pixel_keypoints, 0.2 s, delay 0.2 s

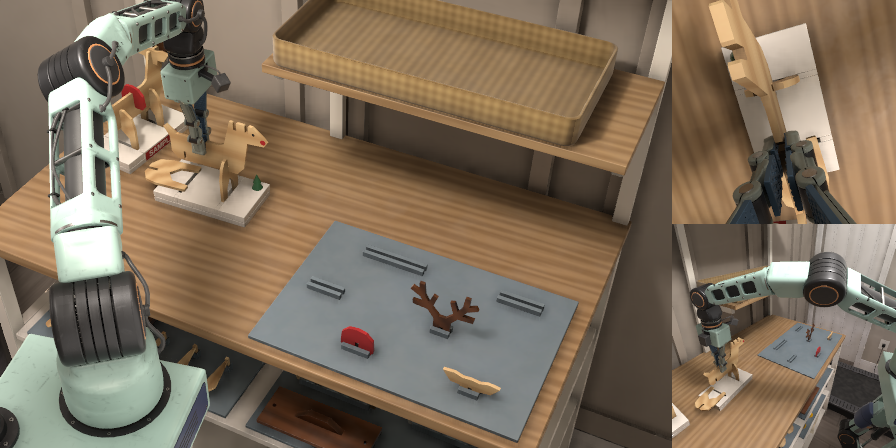R -257 -154 1876, 4 75 67, -40 62 -67, 5. Base. Camera 2085, 0 -75 -67

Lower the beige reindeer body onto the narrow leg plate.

R356305503367379502362387504 B500500500
